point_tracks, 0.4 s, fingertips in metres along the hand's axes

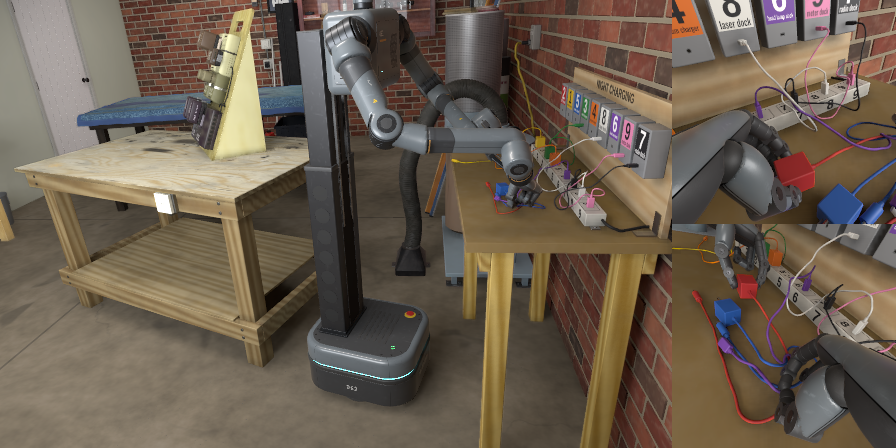R 530 -50 1431, -13 77 62, 88 -20 44, 0, tips 18 45 108, 25 57 109, 6 45 64, -14 43 56. L 605 -169 1614, -6 99 -10, -94 -2 34, 26, tips 16 -25 123, 25 -68 125, 6 -67 124, -13 -42 56. Base. Camera 1438, -8 -92 -39
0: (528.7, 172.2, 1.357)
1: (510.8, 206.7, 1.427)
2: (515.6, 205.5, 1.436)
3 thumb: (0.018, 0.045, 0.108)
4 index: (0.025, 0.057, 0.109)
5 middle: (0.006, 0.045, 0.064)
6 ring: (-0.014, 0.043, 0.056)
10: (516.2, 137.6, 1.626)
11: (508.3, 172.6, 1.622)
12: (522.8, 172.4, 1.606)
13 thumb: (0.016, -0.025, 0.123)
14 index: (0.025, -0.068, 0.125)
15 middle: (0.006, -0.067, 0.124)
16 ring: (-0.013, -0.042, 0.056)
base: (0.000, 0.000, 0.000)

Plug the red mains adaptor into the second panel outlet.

0: (528.7, 172.3, 1.357)
1: (510.8, 206.8, 1.427)
2: (515.6, 205.5, 1.436)
3 thumb: (0.021, 0.061, 0.097)
4 index: (0.024, 0.042, 0.099)
6 ring: (-0.013, 0.042, 0.057)
10: (516.2, 137.4, 1.628)
11: (510.6, 172.3, 1.621)
12: (520.5, 172.2, 1.610)
13 thumb: (0.020, -0.055, 0.113)
14 index: (0.024, -0.053, 0.120)
15 middle: (0.006, -0.052, 0.118)
